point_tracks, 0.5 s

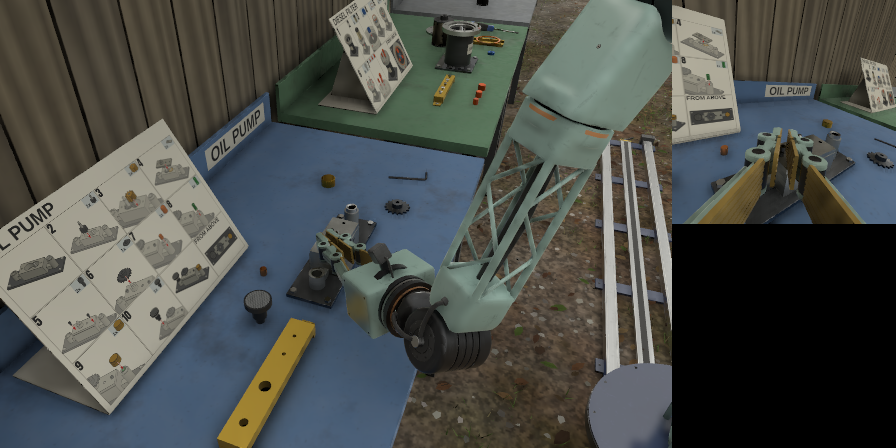R -12 35 976, -46 -34 82, 88 -31 37, 8. Camera 700, -1 -80 -60
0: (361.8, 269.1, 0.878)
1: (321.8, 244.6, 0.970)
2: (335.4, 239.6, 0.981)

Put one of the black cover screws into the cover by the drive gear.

0: (361.4, 267.5, 0.876)
1: (323.4, 242.4, 0.970)
2: (333.1, 238.8, 0.977)
